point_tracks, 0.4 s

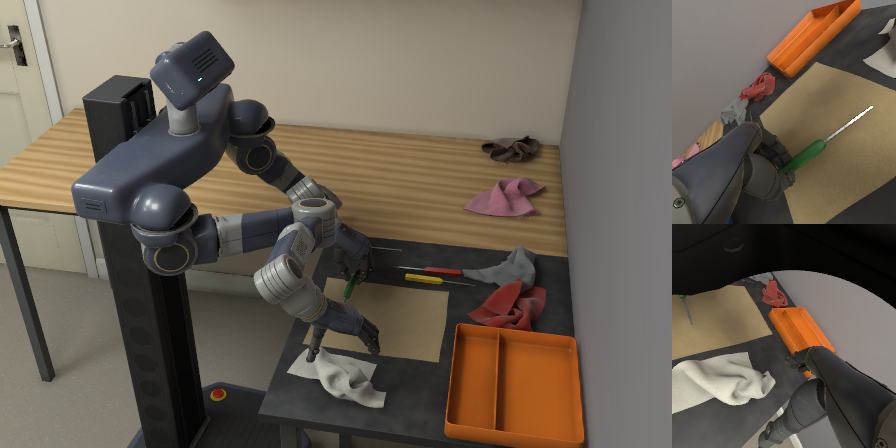R 9 241 1459, 1 85 53, 95 -18 26, 96, tips 15 -12 123, 21 106 124, 4 106 125, -13 107 122, -28 104 102. L 41 127 1817, 3 82 56, -96 -14 25, 12, tips 14 -33 124, 20 -60 126, 4 -60 125, -12 -53 122, -28 -55 109. Base. Camera 1129, -1 -84 -54
0: (338.9, 299.2, 1.395)
1: (310.6, 355.7, 1.444)
2: (367.9, 342.1, 1.474)
3: (0.015, -0.012, 0.123)
4: (0.021, 0.106, 0.124)
5: (0.004, 0.106, 0.125)
6: (-0.013, 0.107, 0.122)
7: (-0.028, 0.104, 0.102)
10: (351.2, 235.2, 1.749)
11: (345.9, 275.2, 1.821)
12: (358.7, 277.3, 1.813)
13: (0.014, -0.033, 0.124)
14: (0.020, -0.060, 0.126)
15: (0.004, -0.060, 0.125)
16: (-0.012, -0.053, 0.122)
17: (-0.028, -0.055, 0.109)
base: (0.000, 0.000, 0.000)

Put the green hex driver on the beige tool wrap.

0: (338.9, 299.0, 1.395)
1: (310.6, 355.4, 1.444)
2: (367.9, 341.8, 1.475)
10: (350.3, 240.8, 1.755)
11: (347.1, 280.5, 1.826)
12: (355.3, 281.8, 1.821)
13: (0.016, -0.056, 0.115)
14: (0.020, -0.045, 0.120)
15: (0.004, -0.052, 0.121)
